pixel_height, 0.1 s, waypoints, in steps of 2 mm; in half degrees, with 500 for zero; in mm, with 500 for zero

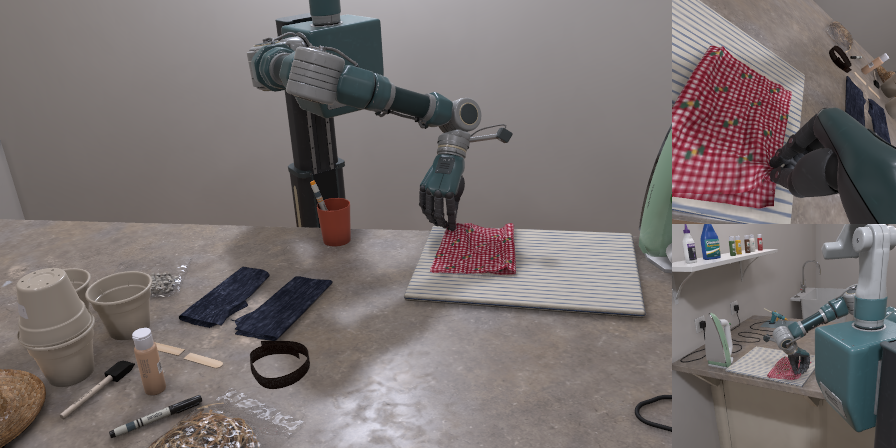R 178 602 1295, -1 100 0, -47 0 -88, 0, tips 14 39 125, 22 50 126, 4 45 125, -13 47 122, -28 49 109. Camera 1558, -4 41 91, 100 10 0

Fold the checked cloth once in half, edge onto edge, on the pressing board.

R449224476499496500501t505536482i497480491m501493496r500501500l500501500
